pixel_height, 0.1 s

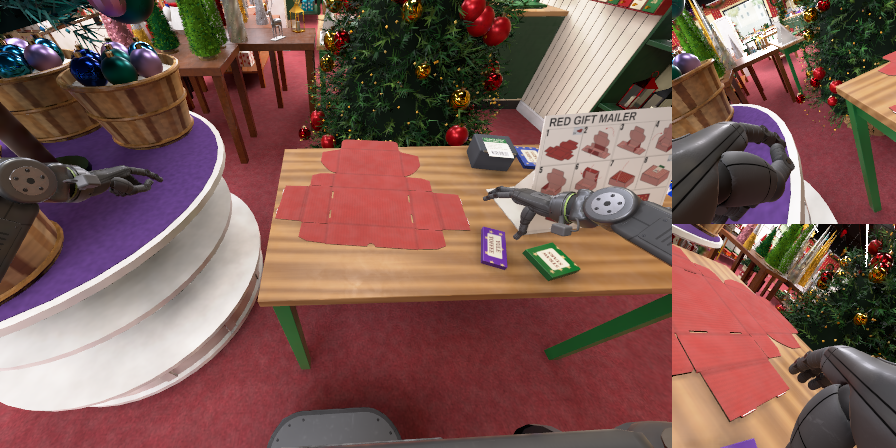R 410 458 424, -19 96 20, -37 -26 89, 81, tips 12 -18 99, 18 97 100, 3 97 101, -11 97 98, -24 94 81. L -420 386 416, 32 93 15, 11 12 -99, 0, tips 27 -65 80, 24 -92 102, 4 -33 54, -9 -32 49, -19 -32 46. Base. Head -3 49. Camera 541, 0 75 66, 100 0 0

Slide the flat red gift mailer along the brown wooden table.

R500216083500500500500t500499500i500500500l501500499 L212194080509511500500t500500500i499499500m500500500r500500500l500500500 B500500500
